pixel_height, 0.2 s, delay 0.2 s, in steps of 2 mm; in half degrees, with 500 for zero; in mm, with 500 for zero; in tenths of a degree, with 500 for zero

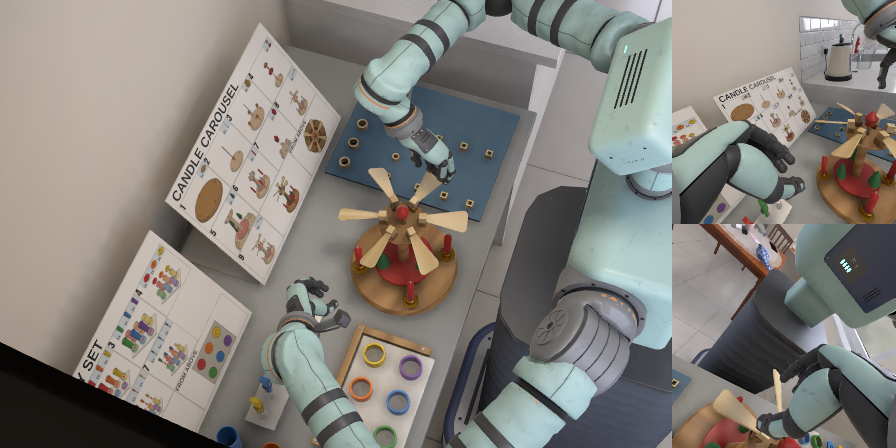R 61 1371 805, -2 100 -1, 77 1 -63, 29, tips 12 11 104, 13 68 105, 5 37 62. L -121 1385 582, 50 79 36, 59 -1 -81, 16, tips 13 -25 105, 18 -54 105, 3 -53 105. Base. Camera 2453, -7 89 46, 100 8 0

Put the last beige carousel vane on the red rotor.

R432169541500500499501t500500500i500500500m499500500 L325297534500500500501i500501500m500500500 B500500500
